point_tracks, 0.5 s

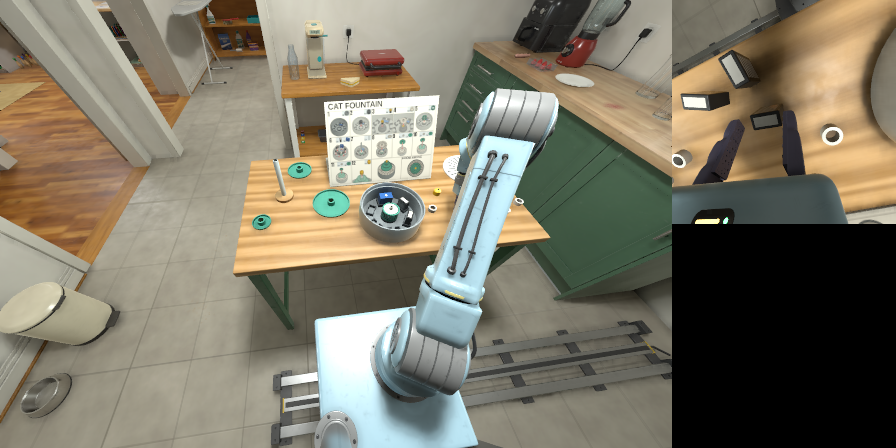R 408 -50 750, -2 88 47, -100 -5 4, 47. Base. Camera 1490, 0 -60 -80
0: (467.8, 172.6, 0.694)
1: (467.2, 208.5, 0.749)
2: (446.8, 207.6, 0.751)
base: (0.000, 0.000, 0.000)

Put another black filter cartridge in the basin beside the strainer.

0: (465.5, 177.8, 0.712)
1: (465.4, 212.5, 0.766)
2: (445.4, 211.7, 0.769)
